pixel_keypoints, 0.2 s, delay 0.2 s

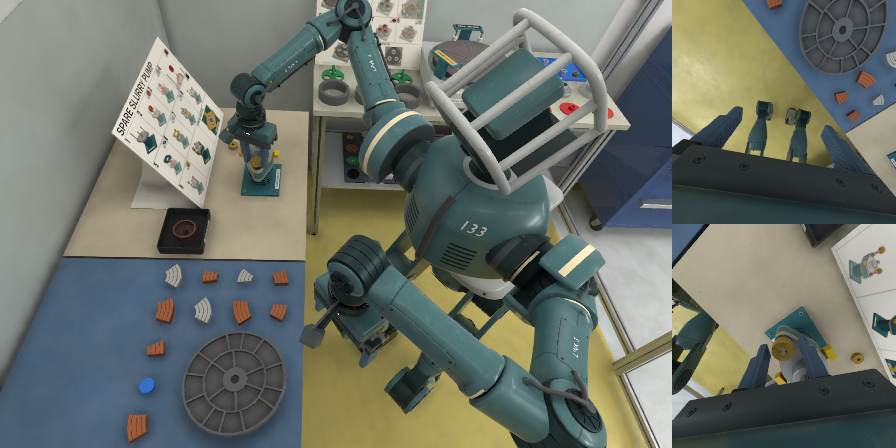R -210 -168 1062, -7 61 79, -93 -33 17, 41. L 11 179 677, -8 61 79, -61 -66 45, 110. Base. Camera 889, 8 -61 -79

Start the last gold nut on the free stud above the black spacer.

R414336483429398485408389484 L513608500 B500500500
